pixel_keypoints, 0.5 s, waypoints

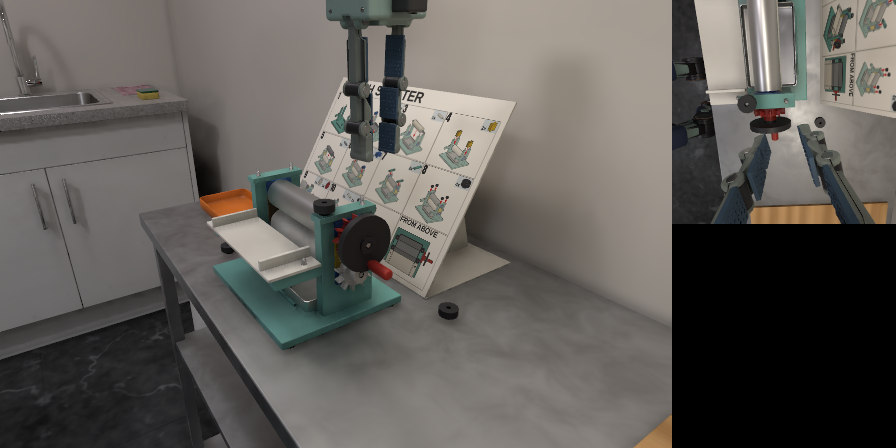R 45 -99 529, 2 92 40, 70 -30 65, 36. Base. Camera 1171, -2 -92 -40

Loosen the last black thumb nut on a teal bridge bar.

R486248524464411563512412482 B500500500
